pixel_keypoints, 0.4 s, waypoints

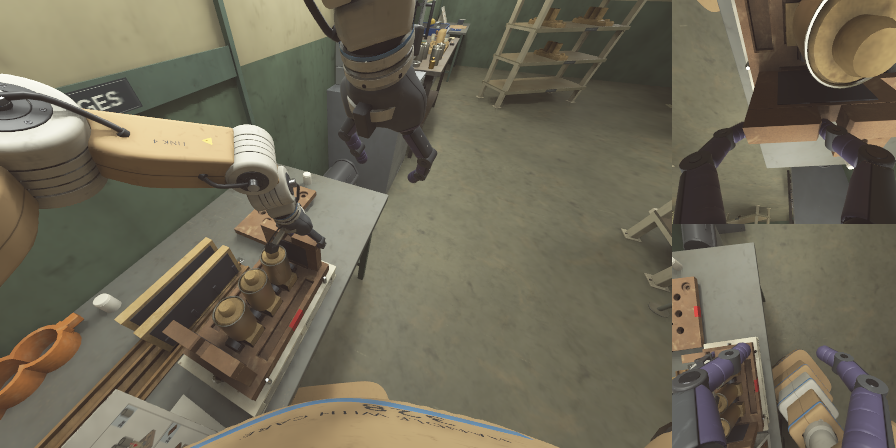R 75 -88 335, 25 36 90, 81 42 -40, 69, tips 0 -43 146, 0 42 147. L -82 40 594, 13 43 90, -90 -33 28, 67, tips 0 41 146, 0 -43 146. Base. Camera 688, 0 -68 -74

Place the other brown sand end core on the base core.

R543306499523396502578427497t500500500i500500500 L456494507457515502480531511t500467491i500548484 B500500500
